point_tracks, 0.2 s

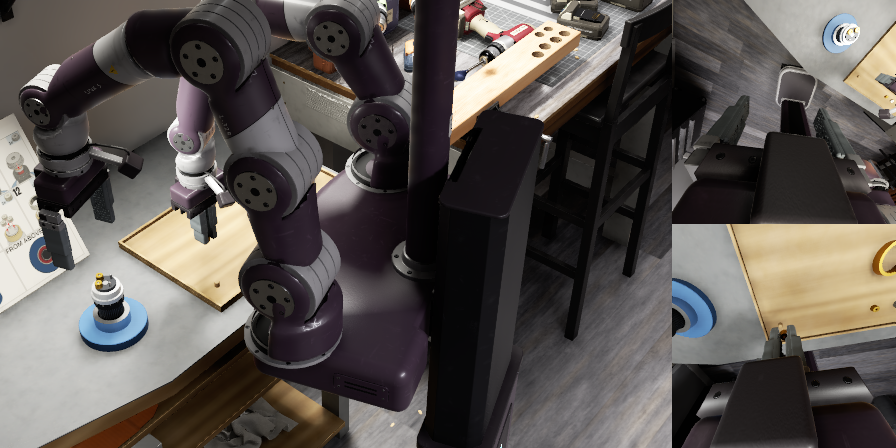R -235 16 1852, 2 76 64, 65 -50 57, 10. L -344 16 1405, 1 77 64, 36 -60 71, 94. Base. Camera 1309, -1 -77 -64
0: (197.2, 179.2, 1.774)
1: (198.2, 236.2, 1.843)
2: (210.4, 227.7, 1.860)
10: (67.3, 164.2, 1.328)
11: (104.7, 210.1, 1.446)
12: (60.1, 261.1, 1.364)
base: (0.000, 0.000, 0.000)

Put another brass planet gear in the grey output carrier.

0: (169.9, 180.8, 1.737)
1: (173.9, 238.0, 1.807)
2: (182.4, 232.2, 1.819)
10: (67.3, 164.3, 1.328)
11: (104.7, 210.1, 1.446)
12: (60.0, 261.1, 1.364)
